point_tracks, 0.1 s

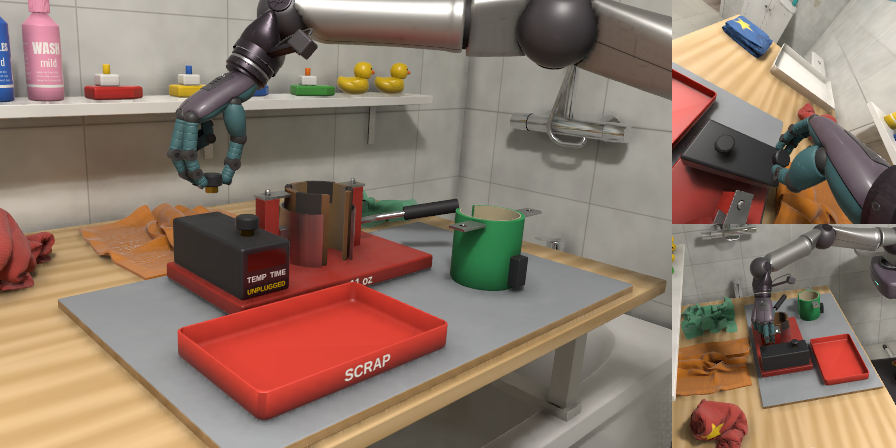R -162 -63 822, -3 96 26, -85 11 -52, 22, tips 15 28 124, 24 64 125, 6 65 125, -10 42 56, -22 42 51. Camera 324, 4 -96 -26
0: (209.0, 80.8, 0.790)
1: (226.1, 173.6, 0.832)
2: (195.8, 176.0, 0.811)
3: (0.015, 0.028, 0.124)
4: (0.024, 0.064, 0.125)
5: (0.006, 0.065, 0.125)
6: (-0.010, 0.042, 0.056)
7: (-0.022, 0.042, 0.051)

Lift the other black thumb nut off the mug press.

0: (207.6, 103.3, 0.796)
1: (219.4, 195.8, 0.829)
2: (198.7, 195.8, 0.825)
3: (0.016, 0.043, 0.120)
4: (0.023, 0.057, 0.123)
5: (0.006, 0.059, 0.122)
6: (-0.011, 0.043, 0.055)
7: (-0.021, 0.042, 0.051)
